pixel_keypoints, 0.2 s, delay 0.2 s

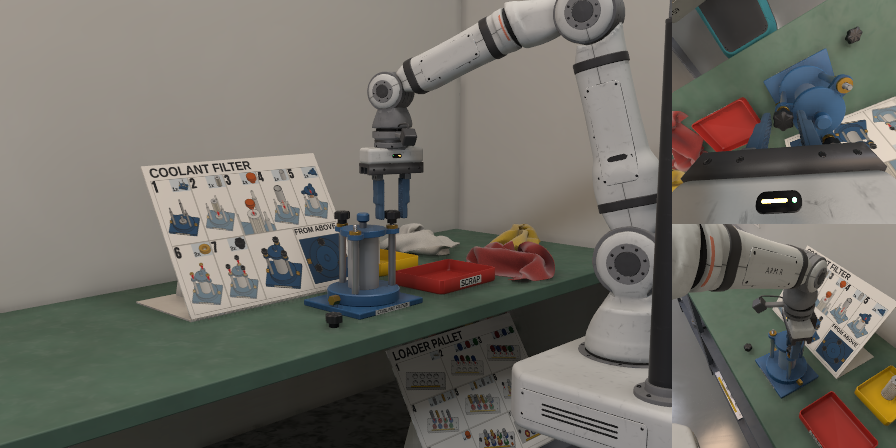R 104 -22 1582, 1 99 15, -93 7 -37, 36. Camera 401, -1 -99 -16

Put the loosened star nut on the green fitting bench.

R554385500567483483541479516
